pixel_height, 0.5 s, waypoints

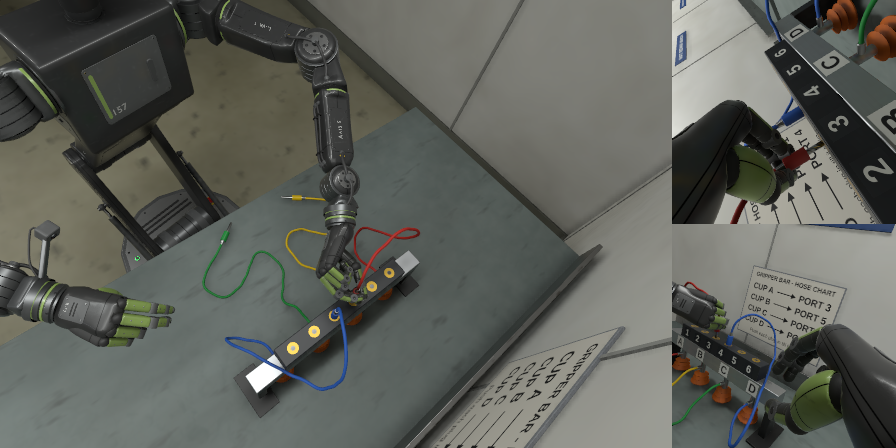R -214 682 183, 70 71 11, 68 -62 -39, 26, tips 15 26 125, 24 67 125, 7 67 125, -10 40 66, -21 39 59. L 131 708 231, 64 23 -73, 76 -9 64, 0, tips 13 -37 123, 23 -49 125, 4 -43 122, -10 -42 56, -22 -41 51. Base. Camera 919, 11 87 48, 99 -12 0

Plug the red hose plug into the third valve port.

R158312237500500500499t500500500m500501500r500500500l500500500 L357298200501500500500t505481493i497512495m501502498r500499500l500500500 B500500500
